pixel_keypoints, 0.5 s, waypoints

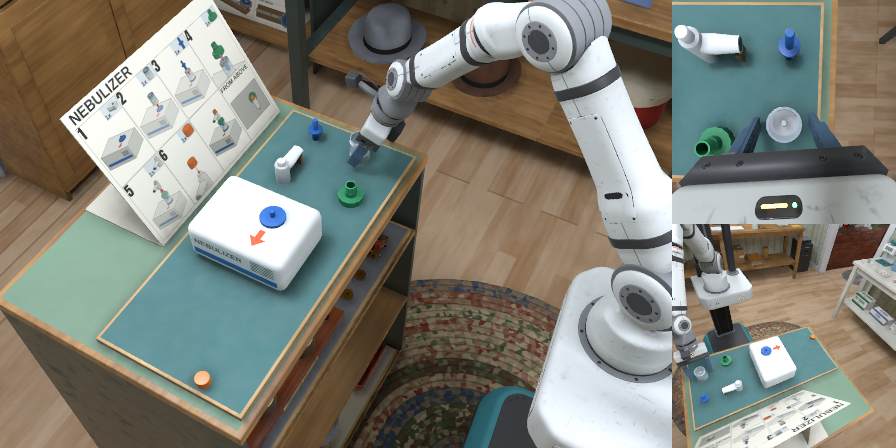R 50 -156 1474, -36 44 82, 39 -73 56, 68. Camera 1105, -1 -62 -79

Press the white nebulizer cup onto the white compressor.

R548335500519396508527373493
